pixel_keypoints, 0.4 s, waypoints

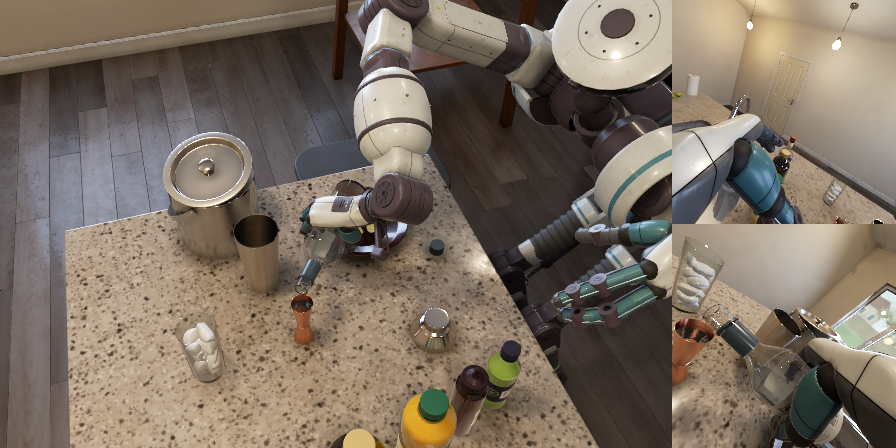R -15 34 1273, -7 46 88, -92 -36 11, 41, tips 21 23 151, 30 85 153, 6 84 154. L 323 58 817, -76 15 63, 44 -60 67, 119, tips 21 13 152, 30 -130 154, 6 -130 154. Camera 1107, 1 -65 -76

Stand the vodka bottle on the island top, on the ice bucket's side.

R500465497503527487481514487t503530494i499481496m500483492 L840548500
